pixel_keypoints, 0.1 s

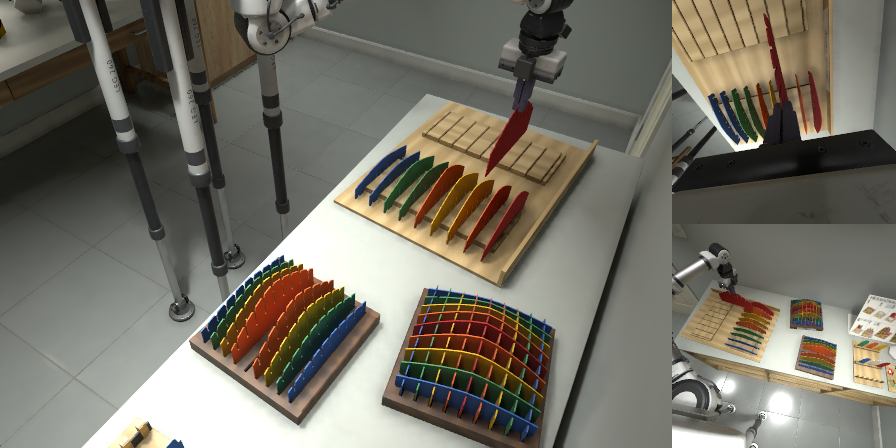R 379 -247 1076, 0 72 70, 80 42 -44, 1. Base. Camera 1631, 1 -72 -69

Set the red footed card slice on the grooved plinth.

R680249469662331470668335473 B500500500
